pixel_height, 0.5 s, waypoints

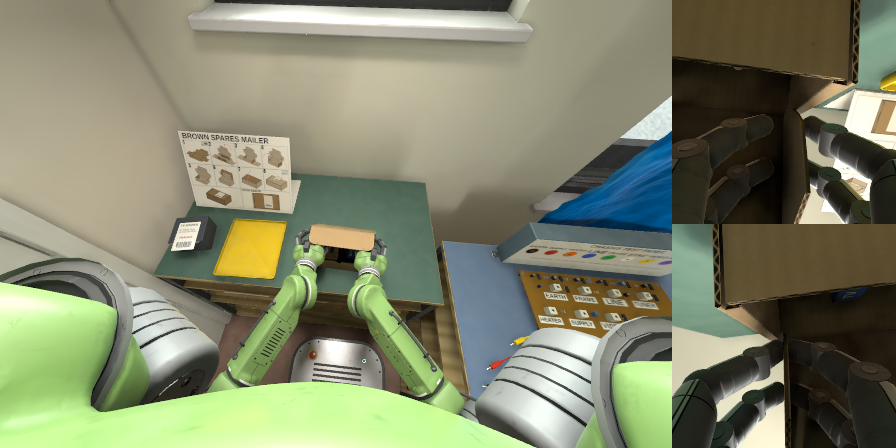R 119 668 353, 18 46 87, -97 -7 24, 0, tips 18 -5 146, 18 8 145, -18 7 146, -18 -5 147. L -74 667 380, 7 45 89, -100 7 4, 19, tips 18 19 146, 18 -16 147, -18 -15 146, -18 16 147. Base. Head 6 57. Camera 775, 0 84 54, 100 0 0

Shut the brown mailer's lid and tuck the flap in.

R370242108500500500500t500520489i500470480m500468479r500534477 L305248148482509509519t500508500i500489500m500489500r500510500 B500500500 E500500
